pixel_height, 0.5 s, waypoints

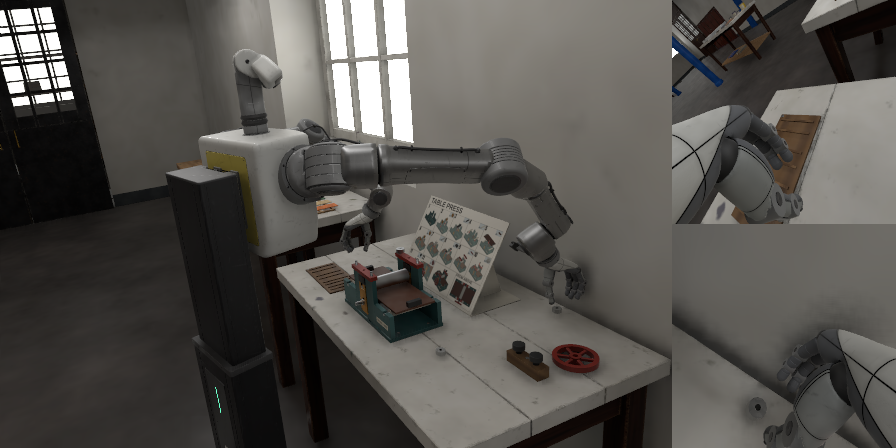R 574 735 1391, 1 100 1, 92 -1 39, 51, tips 13 16 134, 25 86 135, 6 80 135, -11 87 132. L 8 689 1835, 0 100 0, 95 0 -32, 38, tips 14 -24 134, 25 -78 136, 7 -78 135, -12 -78 131. Base. Camera 794, -3 31 95, 99 11 0

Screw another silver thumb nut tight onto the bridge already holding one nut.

R556305019499500501467t503519500i500479500m501488500r500479500 L358247104500500500501t500501500i500500500m500500500 B500500500
